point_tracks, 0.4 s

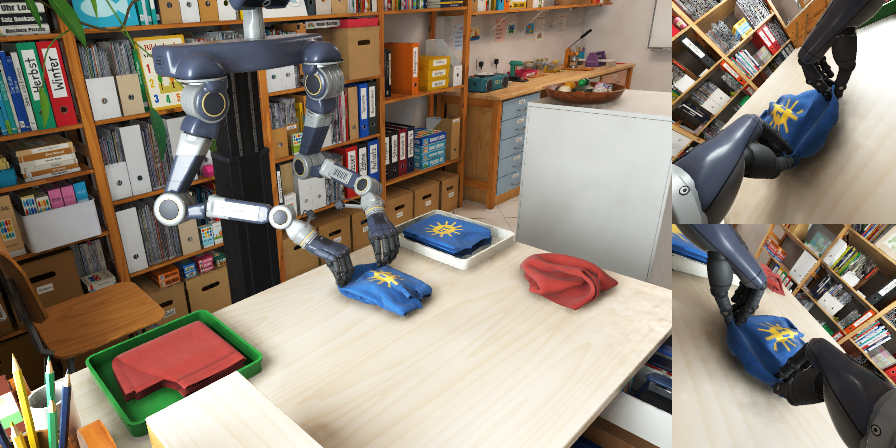R 21 149 1409, 28 92 28, 89 -14 -44, 0, tips 15 37 125, 22 52 126, 3 53 126, -13 48 122, -28 49 109. L 128 109 1495, 10 98 14, -20 -12 97, 0, tips 15 -41 125, 21 -55 126, 4 -50 126, -13 -47 122, -28 -49 109. Base. Camera 717, -5 -92 -38
0: (330.3, 237.6, 1.375)
1: (339.5, 277.8, 1.413)
2: (346.1, 277.1, 1.405)
3: (0.015, 0.037, 0.125)
4: (0.022, 0.052, 0.126)
5: (0.003, 0.053, 0.126)
6: (-0.013, 0.048, 0.122)
7: (-0.028, 0.049, 0.109)
10: (375.5, 219.8, 1.478)
11: (378.2, 259.9, 1.505)
12: (380.1, 261.2, 1.486)
13: (0.015, -0.041, 0.125)
14: (0.021, -0.055, 0.126)
15: (0.004, -0.050, 0.126)
16: (-0.013, -0.047, 0.122)
17: (-0.028, -0.049, 0.109)
base: (0.000, 0.000, 0.000)

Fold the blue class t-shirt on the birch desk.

0: (328.3, 229.0, 1.364)
1: (338.6, 269.9, 1.400)
2: (345.1, 269.1, 1.391)
3: (0.020, 0.074, 0.107)
4: (0.019, 0.031, 0.117)
5: (0.005, 0.042, 0.121)
6: (-0.013, 0.047, 0.121)
10: (375.9, 211.1, 1.472)
11: (379.3, 251.8, 1.496)
12: (381.5, 252.7, 1.476)
13: (0.019, -0.075, 0.107)
14: (0.019, -0.034, 0.117)
15: (0.004, -0.040, 0.120)
